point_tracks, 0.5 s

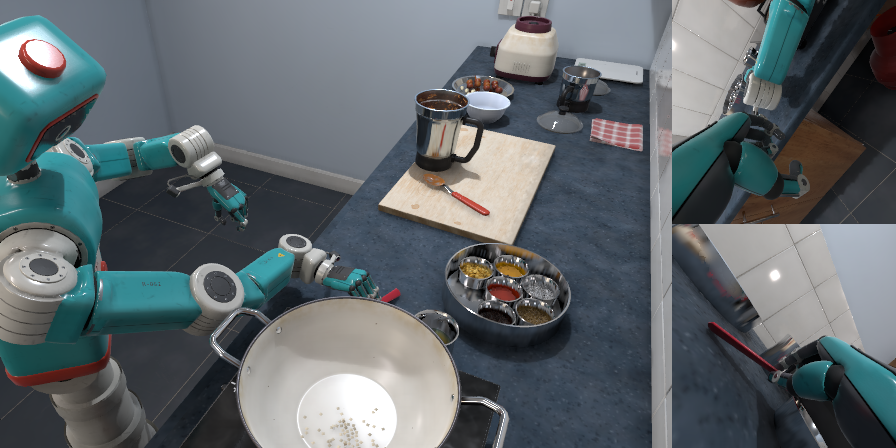R 65 135 862, 59 80 12, 64 -37 -67, 0, tips 9 29 82, 11 38 82, 4 29 42, -6 27 38, -14 27 34. L -193 7 945, 0 80 60, -85 -31 42, 16, tips 10 -13 72, 11 -48 73, 4 -29 49, -6 -27 43, -14 -26 39. Camera 655, 0 -80 -60
0: (331.2, 246.7, 0.847)
1: (369.2, 304.5, 0.869)
2: (377.4, 301.3, 0.855)
3: (0.009, 0.029, 0.082)
4: (0.011, 0.038, 0.082)
5: (0.004, 0.029, 0.042)
6: (-0.006, 0.027, 0.038)
7: (-0.014, 0.027, 0.034)
10: (222.5, 170.8, 0.874)
11: (223.5, 223.8, 0.953)
12: (238.4, 229.9, 0.938)
13: (0.010, -0.013, 0.072)
14: (0.011, -0.048, 0.073)
15: (0.004, -0.029, 0.049)
16: (-0.006, -0.027, 0.043)
17: (-0.014, -0.026, 0.039)

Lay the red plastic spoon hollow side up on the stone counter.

0: (330.9, 245.9, 0.847)
1: (368.9, 303.7, 0.868)
2: (377.1, 300.6, 0.855)
3: (0.011, 0.039, 0.078)
4: (0.012, 0.027, 0.079)
10: (222.4, 170.9, 0.874)
11: (223.5, 223.8, 0.953)
12: (238.4, 229.8, 0.938)
13: (0.011, -0.013, 0.072)
